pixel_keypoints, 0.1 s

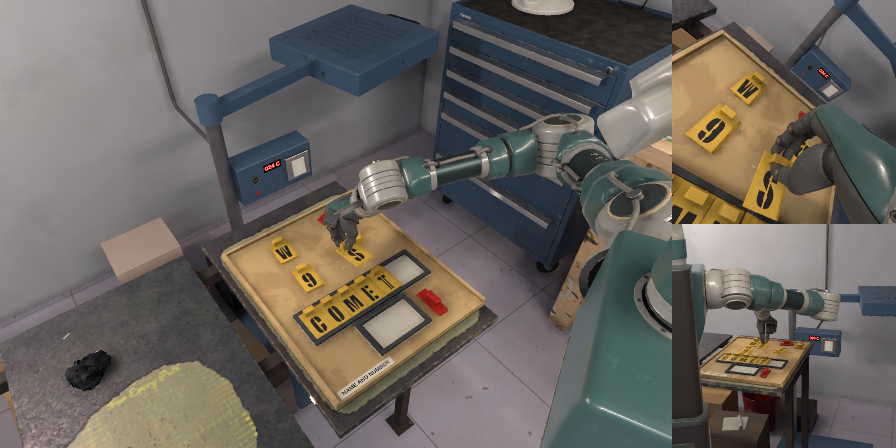R 17 37 1009, 7 75 66, -62 -49 62, 7, tips 15 34 124, 24 56 126, 6 57 125, -10 42 57, -22 41 52. Camera 808, -4 -72 -69

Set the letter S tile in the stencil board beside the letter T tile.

R529461495534532495528525492t502517494i498491497m499493497r499501499l500500499
